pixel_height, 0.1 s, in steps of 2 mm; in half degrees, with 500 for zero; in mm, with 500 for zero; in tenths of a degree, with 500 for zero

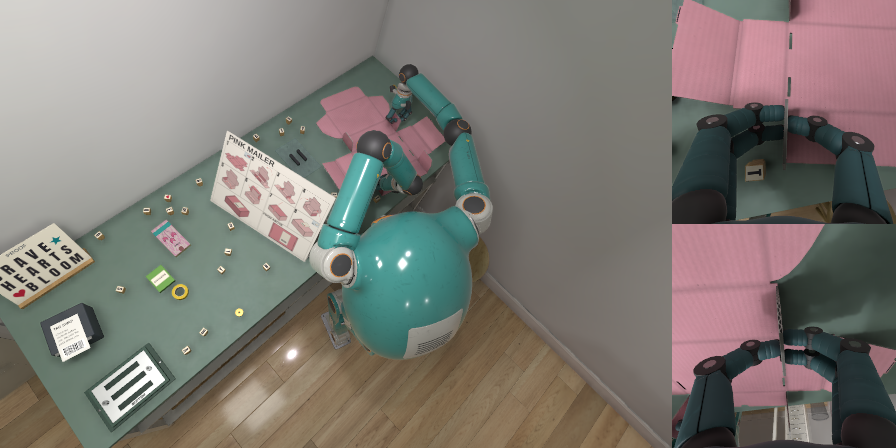R 420 1287 1061, 7 99 -13, 86 1 52, 0, tips 0 -10 129, 12 5 130, -12 5 129. L 319 1284 768, -32 79 52, 85 1 52, 0, tips 0 10 129, 12 -6 130, -12 -5 130. Base. Camera 2133, 11 91 40, 99 -12 0

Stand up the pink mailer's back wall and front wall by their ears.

R396120423501500500500t500515489i500488492m500487492 L375179424499500500500t500484488i500513492m500513491
